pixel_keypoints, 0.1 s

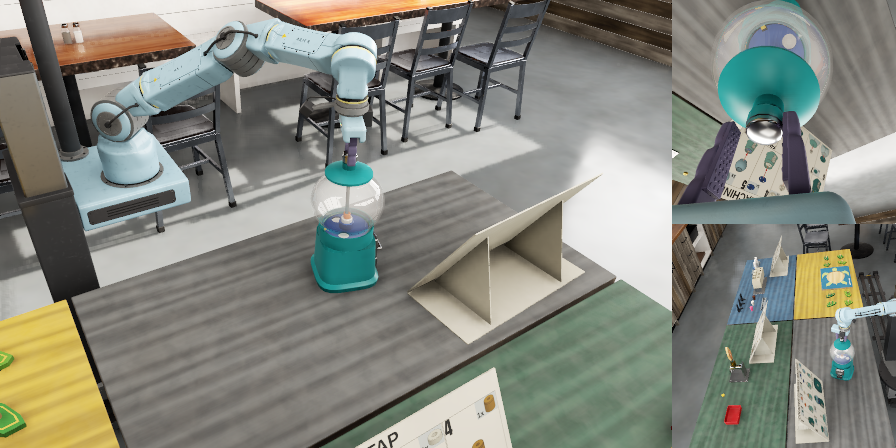R 28 -158 1178, -4 81 58, -9 -58 81, 41. Base. Camera 879, 3 -81 -58

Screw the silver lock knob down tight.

R514308500514398500510378500 B500500500
